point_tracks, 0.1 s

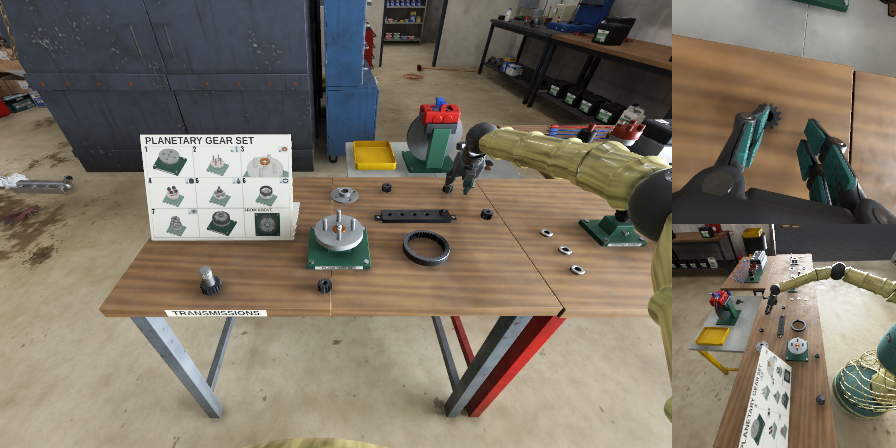R 428 -136 1037, 6 46 88, 99 10 -12, 48. Base. Camera 1448, 0 -77 -64
0: (467.9, 162.7, 0.931)
1: (446.3, 183.8, 1.041)
2: (466.4, 185.4, 1.033)
base: (0.000, 0.000, 0.000)

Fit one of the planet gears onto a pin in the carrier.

0: (469.2, 158.0, 0.920)
1: (447.3, 180.0, 1.030)
2: (467.7, 181.5, 1.022)
